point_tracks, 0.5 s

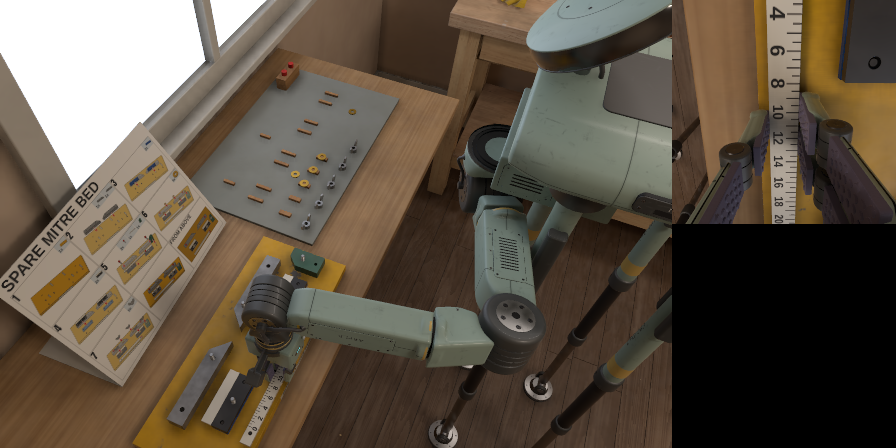R -103 272 1014, -1 62 79, -92 -31 24, 19. Base. Camera 1007, 1 -61 -79
0: (274.2, 340.7, 0.920)
1: (288.9, 373.6, 1.010)
2: (269.9, 365.7, 1.019)
base: (0.000, 0.000, 0.000)

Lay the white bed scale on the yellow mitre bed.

0: (274.3, 340.4, 0.921)
1: (291.4, 375.0, 1.009)
2: (267.5, 364.8, 1.021)
